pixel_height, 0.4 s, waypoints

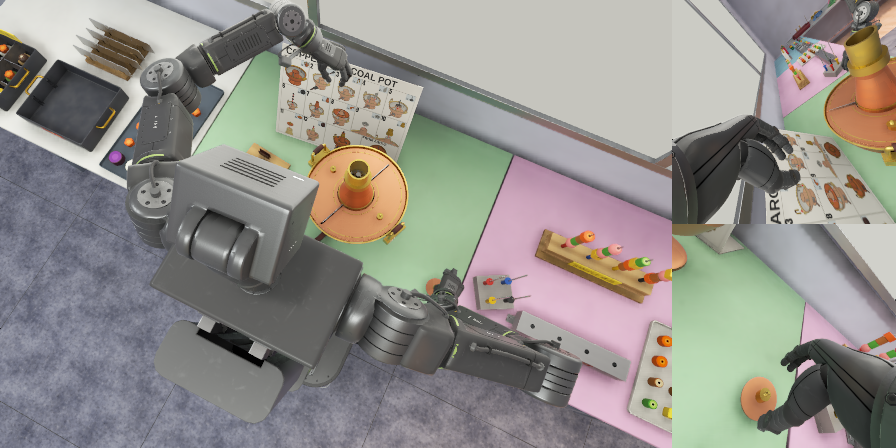R 300 1167 132, 0 100 0, 58 0 81, 66, tips 12 0 105, 20 79 105, 6 79 105, -8 34 55, -18 33 50. L -4 894 627, 9 100 -2, -97 9 24, 21, tips 13 -23 105, 20 -56 106, 5 -56 105, -9 -34 55, -18 -33 50. Base. Camera 1228, 0 96 26, 100 0 0

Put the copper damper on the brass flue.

R437286041500500500477t500511500i500488500m500487500r500500499l500500500 L334079334500500500501t500501500i500500500m500500500r500500499l500500500 B500500500
